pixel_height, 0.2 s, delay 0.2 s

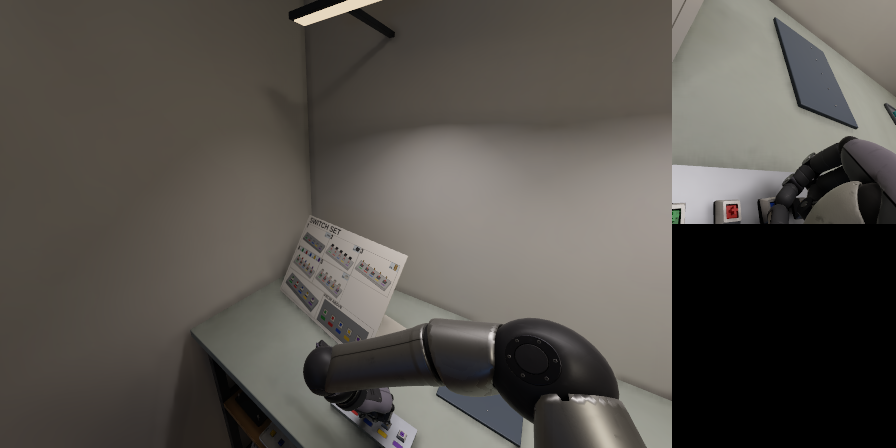R 74 543 325, -1 100 7, 99 0 13, 0, tips 14 33 89, 16 45 88, 5 37 60, -8 34 53. Base. Camera 562, 0 36 93, 100 0 0

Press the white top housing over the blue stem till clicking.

R372411025499500500508t500492501i498509503m500500503r500500502 B500500500
